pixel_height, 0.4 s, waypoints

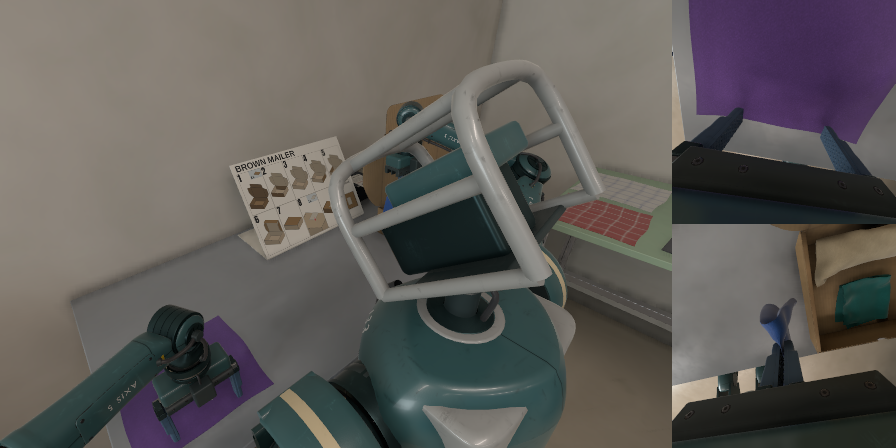R 175 408 825, 0 100 -1, 77 0 64, 3. L -243 595 347, 1 100 -1, 75 0 66, 107. Base. Camera 624, -1 52 86, 100 2 0

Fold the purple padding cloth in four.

R412199192498500501502 L199404043500488500492
